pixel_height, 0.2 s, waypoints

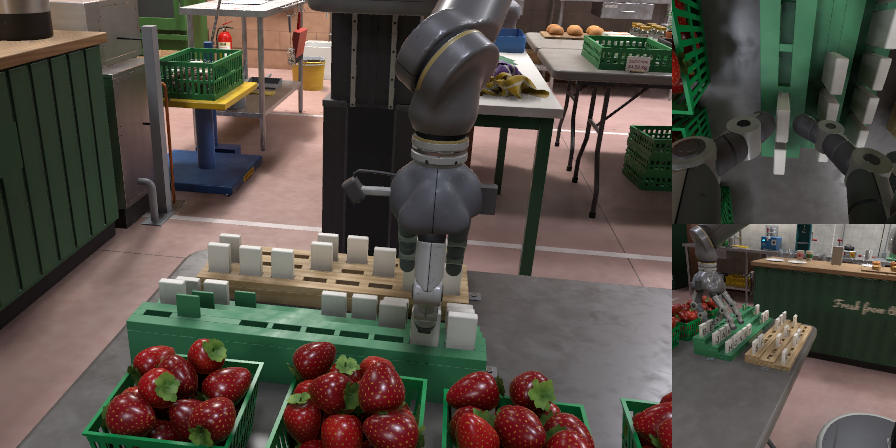R 113 384 681, 0 100 -2, 17 2 99, 15, tips 0 -20 176, 30 110 168, 0 18 178, -30 111 168. Base. Camera 500, 1 38 92, 100 -2 0

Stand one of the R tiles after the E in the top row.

R427287136500500500504t500499500i500509494m500502500r500509494 B500500500
